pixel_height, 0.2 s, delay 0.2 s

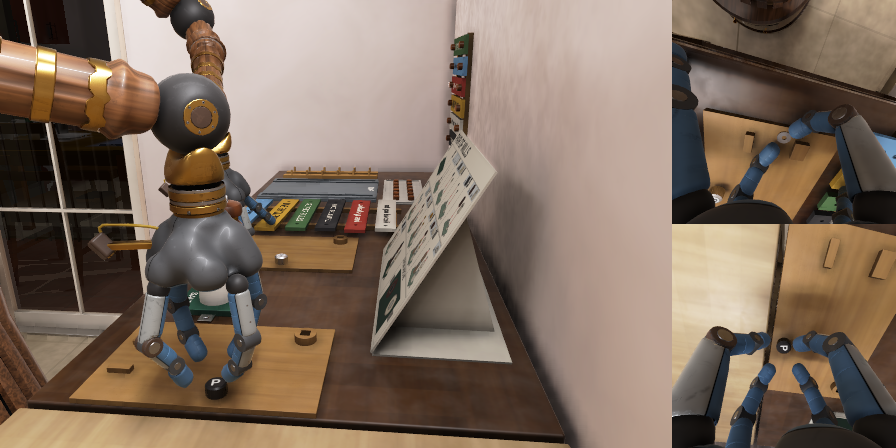R -150 328 528, 0 100 0, 66 0 75, 52, tips 0 -40 179, 31 0 179, 0 31 179, -32 0 179. L -247 382 1057, 4 100 5, -81 0 59, 26, tips 0 23 163, 146 0 158, 0 -23 163, -146 0 158. Base. Camera 390, 0 30 95, 100 1 0

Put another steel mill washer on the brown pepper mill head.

R213358059500500500486t500509499i496500499m500496499r504500499 L226247006500500500505t500502502i500500500m500497502 B500500500
